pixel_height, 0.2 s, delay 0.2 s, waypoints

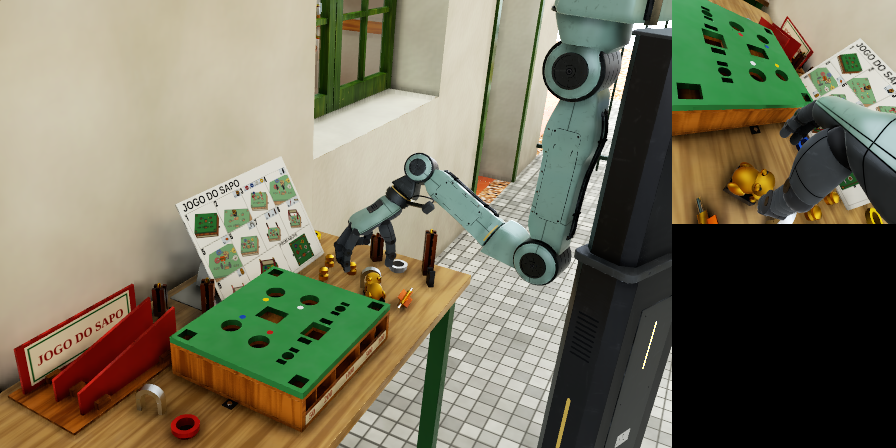R 105 745 1393, 0 100 0, -98 0 -21, 89, tips 20 2 149, 31 110 150, 8 110 150, -13 48 80. Base. Camera 857, 2 42 91, 100 -4 0

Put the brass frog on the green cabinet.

R374262111500501499501t500499500i500501500m500500500r500500500
